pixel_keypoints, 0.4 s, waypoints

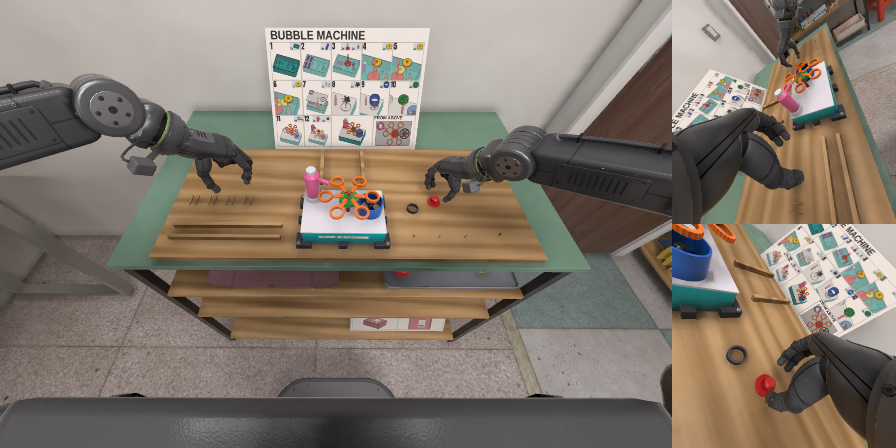R 243 -77 622, 0 58 81, -49 -71 50, 37, tips 12 15 104, 20 64 105, 5 64 105, -9 34 55, -18 33 49. L -200 -79 498, 1 58 81, -87 40 -28, 42, tips 13 -12 105, 20 -67 105, 5 -67 106, -8 -34 55, -18 -33 50. Base. Head 0 54. Camera 520, 0 -58 -82

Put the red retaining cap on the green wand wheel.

R615404537603470538592453525t500506500i500491500m500491500r500500500l501499501 L368353500380444502409429499t500500500i500500500r500500500l500500499 B500500500
